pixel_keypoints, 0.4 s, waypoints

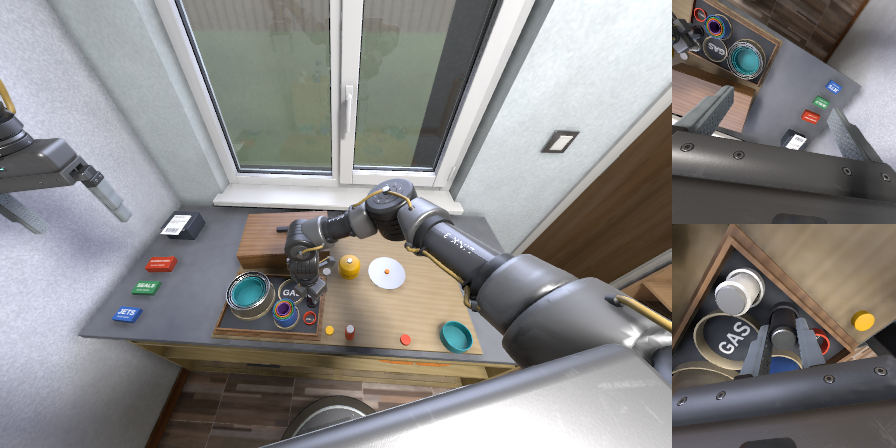R -83 243 749, 0 69 72, 78 45 -43, 28. L -414 -8 362, 0 69 72, -98 16 -15, 110. Base. Camera 777, 0 -69 -72

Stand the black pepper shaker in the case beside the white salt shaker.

R471579500468599504481615497 L166388500
